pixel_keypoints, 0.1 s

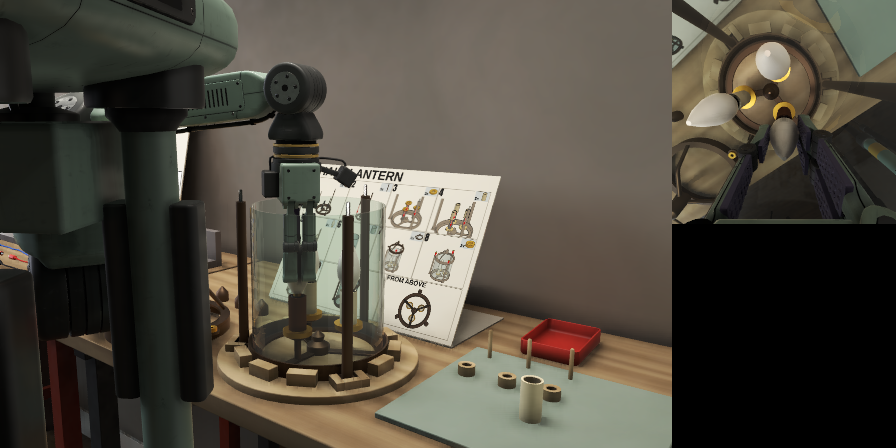R -56 59 870, -1 98 17, 22 17 -96, 33. Base. Camera 367, 0 -98 -18

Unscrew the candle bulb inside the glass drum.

R460435500450555491471564509 B500500500
